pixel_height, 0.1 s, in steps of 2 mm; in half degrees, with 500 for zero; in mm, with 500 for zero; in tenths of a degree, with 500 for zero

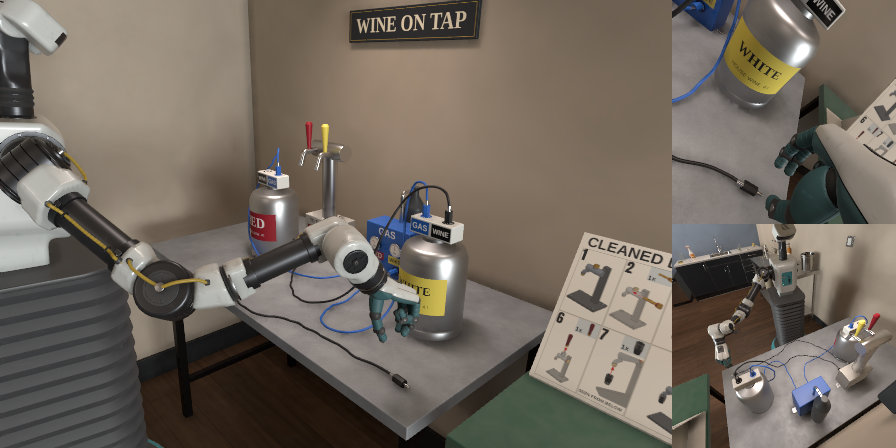R 114 499 831, 6 100 -3, 83 -3 56, 30, tips 15 24 124, 24 70 125, 6 69 125, -10 40 66, -21 39 59. Base. Camera 1363, 0 32 95, 100 -1 0

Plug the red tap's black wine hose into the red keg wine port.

R396347415500503497501t500499500i500501500m500500500r500500500l500500500 B500500500
